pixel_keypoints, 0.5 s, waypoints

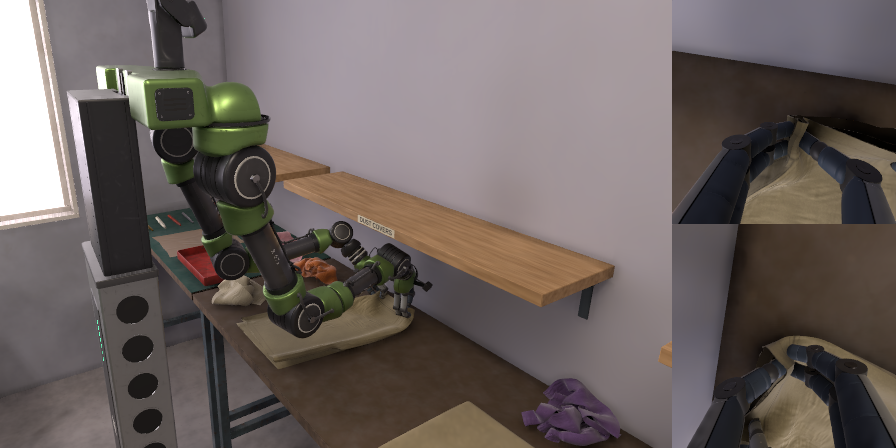R 213 261 1584, 10 87 48, -50 46 -73, 0, tips 0 0 143, 12 12 144, -12 11 146. L 134 222 1695, 36 76 54, 60 26 -76, 3, tips 0 22 144, 12 3 144, -12 2 144. Base. Camera 1607, 0 -94 -33

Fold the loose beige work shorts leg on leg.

R548570467560606478557618475t500518489i500490496m500481491 L510558472531587481529585477t500479492i500512493m500514492
